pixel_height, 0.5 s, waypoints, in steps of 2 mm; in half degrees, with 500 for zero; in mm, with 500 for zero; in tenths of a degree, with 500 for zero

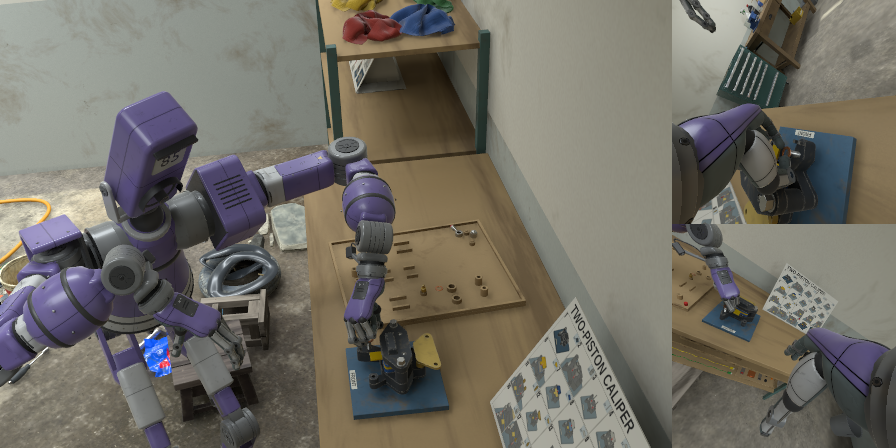R -298 925 1003, 1 100 0, 99 -1 -14, 96, tips 15 -12 123, 21 106 124, 4 106 125, -13 107 122. L -7 1109 1210, 28 94 -20, 59 0 81, 6, tips 17 -32 107, 18 -61 108, 6 -44 67, -10 -41 60. Base. Camera 2014, -4 55 83, 100 7 0

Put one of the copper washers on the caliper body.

R207352545 L370342450500500500497t500498499i500503498m500500500r500500500 B500500500
